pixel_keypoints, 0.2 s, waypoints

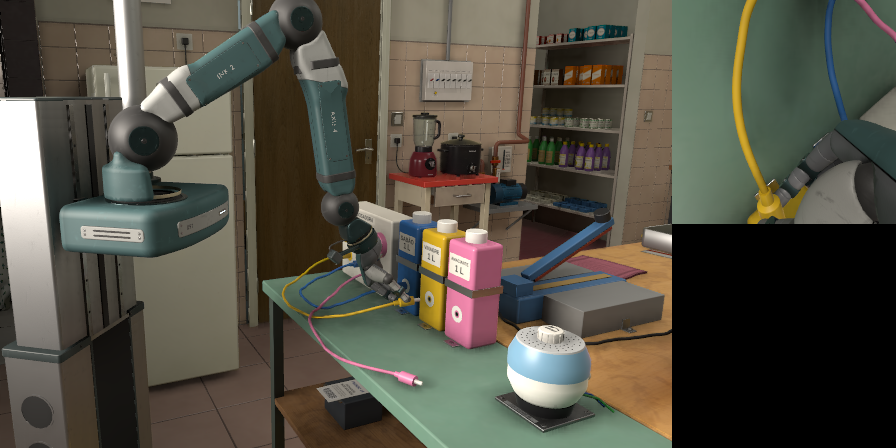R 139 156 1200, 74 64 -22, -10 43 90, 4, tips 16 33 124, 16 60 125, 6 45 63. Base. Camera 488, 1 -98 -22

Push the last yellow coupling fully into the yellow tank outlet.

R523556503568607511565612505t503525490i505476489m500500500 B500500500
